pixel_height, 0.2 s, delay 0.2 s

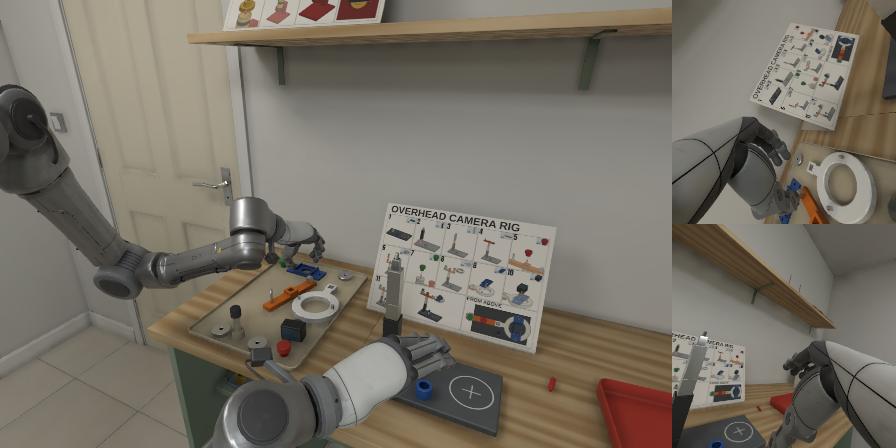R 91 399 417, 49 66 57, 76 -64 10, 104, tips 9 -10 133, 25 112 135, 6 113 135, -11 113 131. L -84 455 850, -3 90 43, -85 21 -49, 43, tips 14 -21 134, 25 -81 135, 7 -81 136, -11 -44 71. Base. Camera 624, 0 38 92, 100 1 0

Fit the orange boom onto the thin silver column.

R401369224t500500500i500500500m500500500r500500500 L291260129463477493501t500500500i500501500m500500500r500500500
